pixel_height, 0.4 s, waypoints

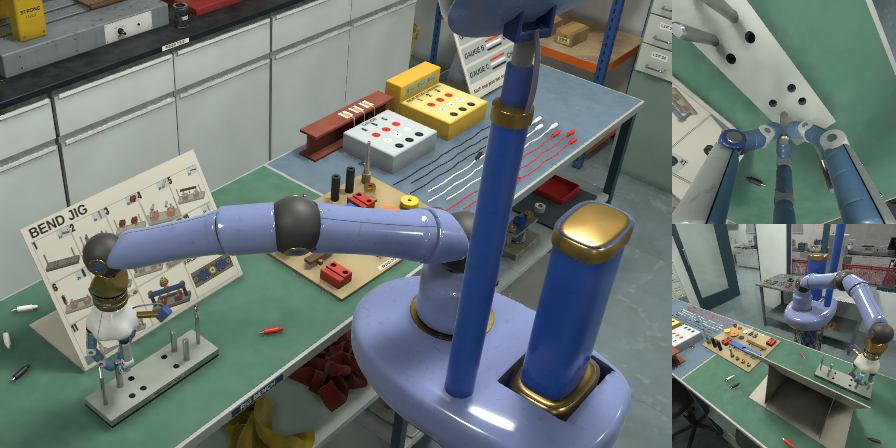R -342 1138 1135, -1 100 0, -36 -1 -93, 7, tips 0 -11 146, 10 5 146, -10 6 147. Base. Camera 1218, 3 58 82, 100 -5 0

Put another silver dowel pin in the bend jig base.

R117368067500500500493t500510495i488492493m514492492 B500500500
